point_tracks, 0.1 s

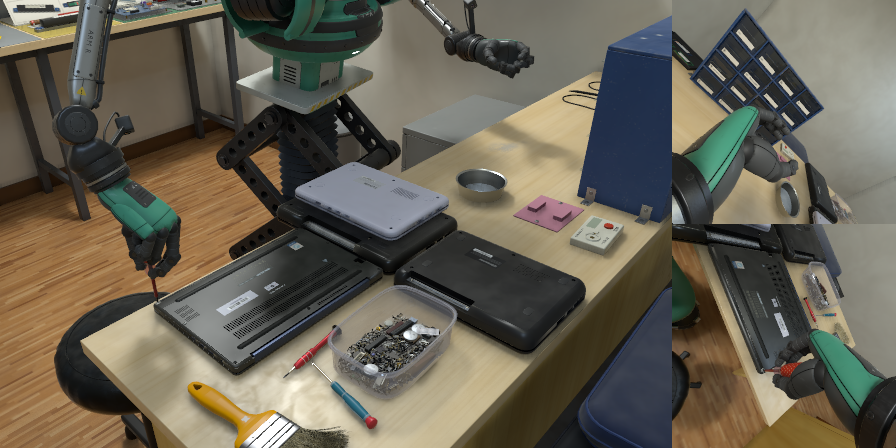R -270 60 879, -18 87 46, 97 24 -6, 9, tips 16 33 124, 23 59 126, 5 56 125, -10 43 56, -22 42 51. L 374 -357 1317, -19 52 -83, -98 -5 20, 42, tips 15 -18 124, 23 -75 126, 6 -75 125, -10 -40 66, -21 -39 60. Base. Camera 584, -2 -86 -51
0: (152.9, 190.6, 0.823)
1: (139.9, 261.6, 0.880)
2: (158.9, 266.5, 0.878)
3: (0.016, 0.033, 0.124)
4: (0.023, 0.059, 0.126)
5: (0.005, 0.056, 0.125)
6: (-0.010, 0.043, 0.056)
7: (-0.022, 0.042, 0.051)
10: (504.2, 43.9, 1.417)
11: (491.7, 59.2, 1.323)
12: (521.1, 59.2, 1.311)
13: (0.015, -0.018, 0.124)
14: (0.023, -0.075, 0.126)
15: (0.006, -0.075, 0.125)
16: (-0.010, -0.040, 0.066)
17: (-0.021, -0.039, 0.060)
base: (0.000, 0.000, 0.000)

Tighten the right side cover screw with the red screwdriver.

0: (152.3, 189.0, 0.823)
1: (142.1, 260.8, 0.879)
2: (155.5, 264.2, 0.878)
3: (0.022, 0.053, 0.118)
4: (0.022, 0.047, 0.121)
5: (0.005, 0.051, 0.123)
6: (-0.010, 0.044, 0.056)
7: (-0.021, 0.042, 0.050)
10: (504.2, 43.9, 1.416)
11: (491.7, 59.2, 1.323)
12: (521.1, 59.3, 1.311)
13: (0.015, -0.018, 0.125)
16: (-0.010, -0.041, 0.066)
